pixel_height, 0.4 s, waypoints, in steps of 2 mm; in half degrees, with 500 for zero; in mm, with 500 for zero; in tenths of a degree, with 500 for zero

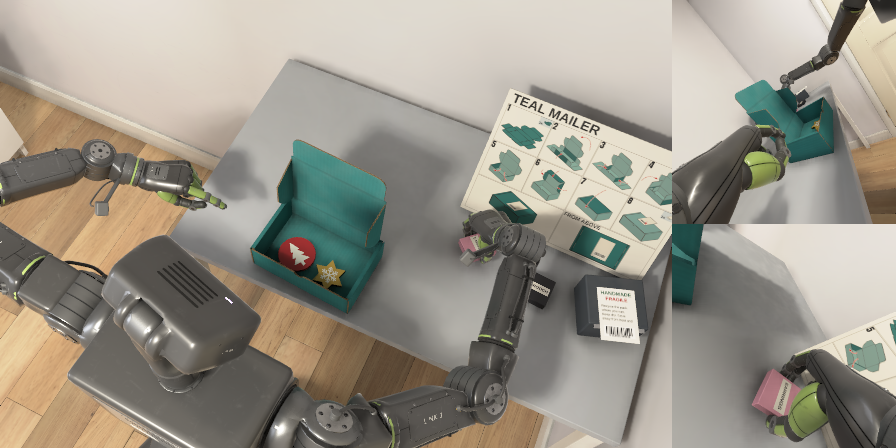R 329 1301 658, 5 100 1, -31 1 95, 50, tips 15 13 125, 24 78 125, 6 78 125, -9 41 58, -21 40 53. L -271 1219 707, 47 88 -5, -88 47 6, 0, tips 33 -78 95, 29 -110 122, 5 -40 64, -10 -38 59, -22 -37 55. Base. Camera 2136, 1 88 48, 100 -1 0

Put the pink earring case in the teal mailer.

R477234456500500500485t501512499i500494499m500495499r499502498l500501499 L198204458t500500501i499500500m500500500r500500500l500500500 B500500500
